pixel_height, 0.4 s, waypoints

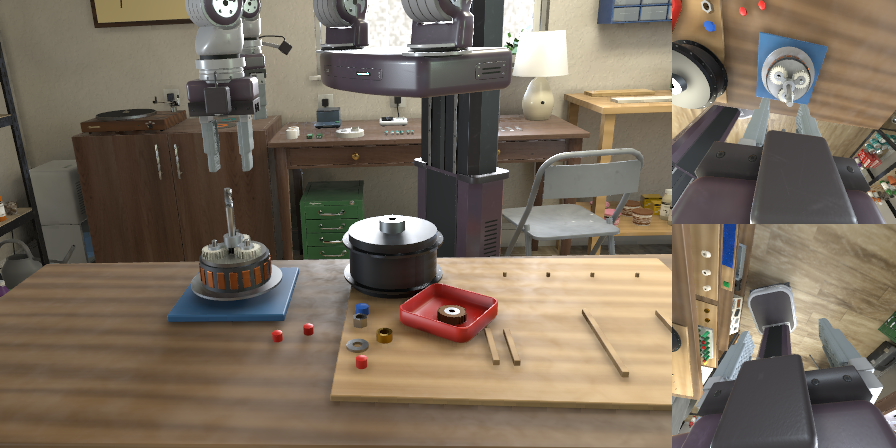R -196 165 1293, 0 100 0, -45 0 89, 94. L -167 183 848, 0 100 0, -100 0 7, 40. Base. Camera 412, -1 32 95, 100 4 0

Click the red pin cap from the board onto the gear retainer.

R251110247500500500500 L287199198500500499487
